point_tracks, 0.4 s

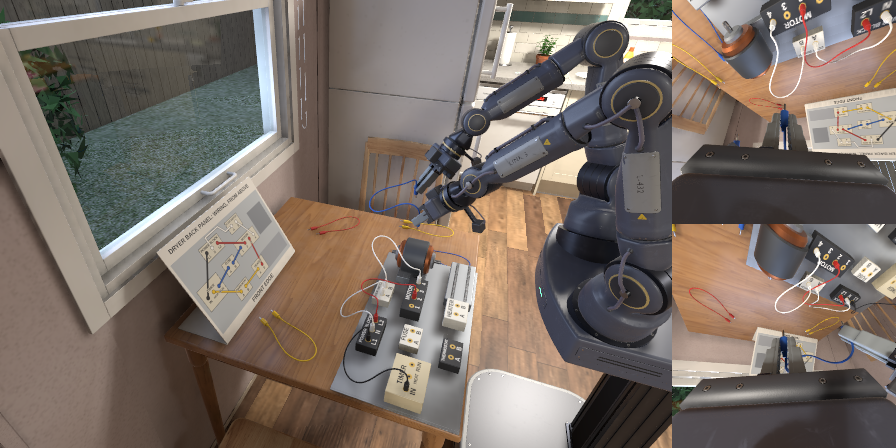R 237 -103 1100, -57 73 37, 17 54 -82, 10. L 218 -11 1018, -42 38 82, -75 36 -55, 10. Base. Camera 837, 2 -83 -56
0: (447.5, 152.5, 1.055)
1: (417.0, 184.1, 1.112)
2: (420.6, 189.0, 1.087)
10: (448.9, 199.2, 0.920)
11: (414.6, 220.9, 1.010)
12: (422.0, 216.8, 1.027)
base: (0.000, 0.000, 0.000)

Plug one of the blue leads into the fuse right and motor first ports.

0: (450.6, 186.9, 1.037)
1: (419.0, 218.3, 1.083)
2: (422.1, 222.2, 1.067)
10: (458.6, 220.6, 0.850)
11: (420.8, 243.6, 0.937)
12: (425.1, 240.0, 0.949)
